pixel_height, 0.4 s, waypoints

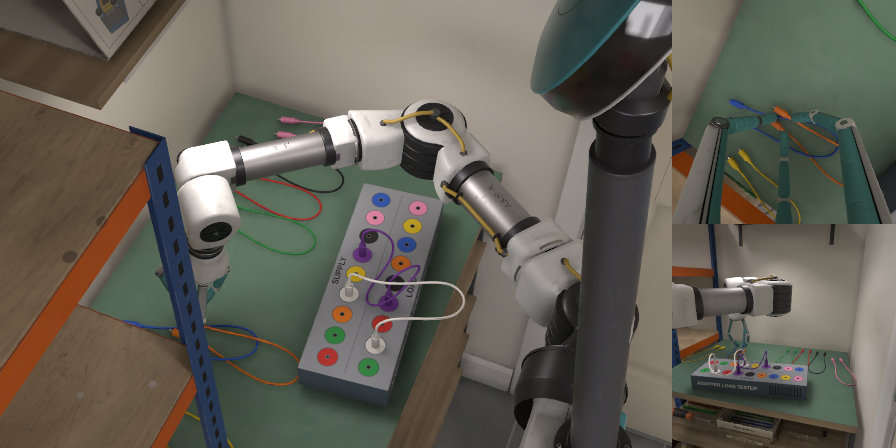R -248 1430 929, -21 98 7, 93 22 -31, 26, tips 0 -19 200, 17 10 199, -17 10 200. Base. Camera 1486, -1 79 61, 100 1 0

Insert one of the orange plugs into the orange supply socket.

R190319014500498501501t500500500i500500500m499500500 B500500500
